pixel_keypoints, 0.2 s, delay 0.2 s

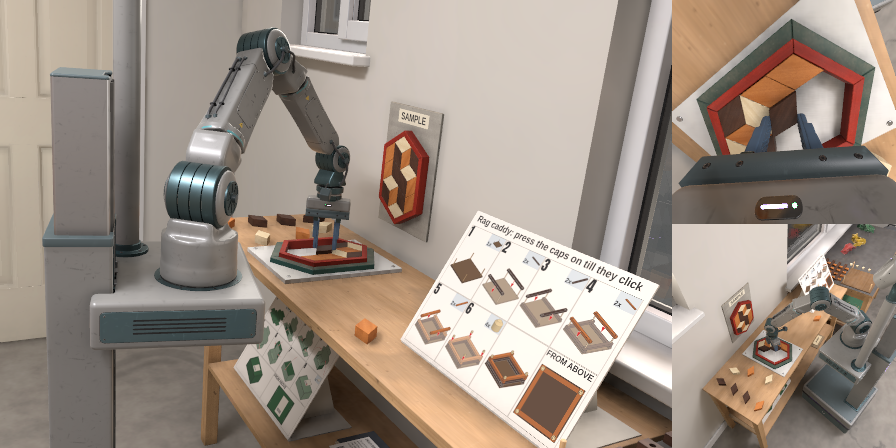R -29 51 1775, -9 97 21, -100 -10 1, 38. Base. Camera 585, 9 -96 -27

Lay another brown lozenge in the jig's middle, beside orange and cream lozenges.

R492462500501532500475529501
